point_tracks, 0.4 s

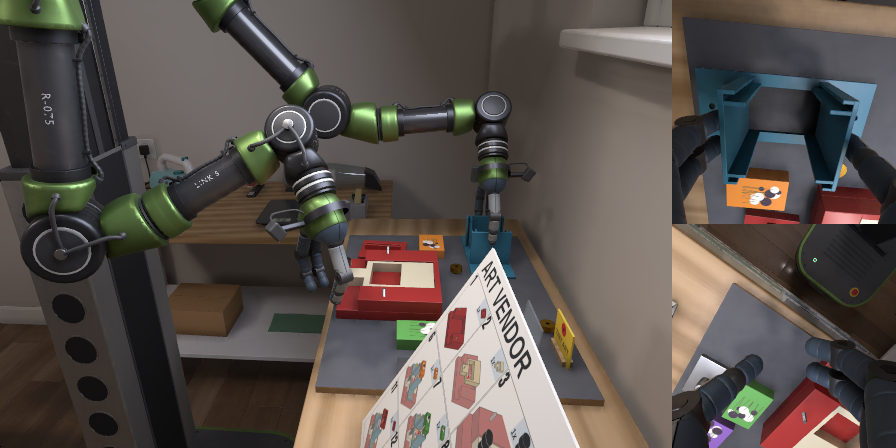R -15 98 750, 4 92 39, -55 -30 78, 34, tips 0 -26 146, 12 26 146, -12 25 147. L 324 5 1038, 4 92 39, -12 39 -91, 93, tips 0 55 145, 12 -54 147, -12 -56 146. Base. Camera 506, -5 -92 -39
0: (320.8, 214.4, 0.703)
1: (334.9, 293.9, 0.729)
2: (316.0, 279.6, 0.771)
3: (0.000, -0.026, 0.146)
4: (0.012, 0.026, 0.146)
5: (-0.012, 0.025, 0.147)
10: (491.6, 171.4, 0.991)
11: (491.5, 236.5, 0.986)
12: (483.0, 215.5, 1.089)
13: (0.000, 0.055, 0.145)
14: (0.012, -0.054, 0.147)
15: (-0.012, -0.056, 0.146)
base: (0.000, 0.000, 0.000)

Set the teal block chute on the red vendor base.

0: (320.9, 214.4, 0.703)
1: (334.9, 293.9, 0.729)
2: (316.0, 279.7, 0.771)
3: (0.000, -0.025, 0.145)
4: (0.012, 0.025, 0.146)
5: (-0.012, 0.026, 0.147)
10: (491.8, 171.0, 0.990)
11: (490.8, 234.0, 0.995)
12: (483.8, 216.8, 1.079)
13: (0.000, 0.034, 0.145)
14: (0.012, -0.037, 0.147)
15: (-0.012, -0.038, 0.147)
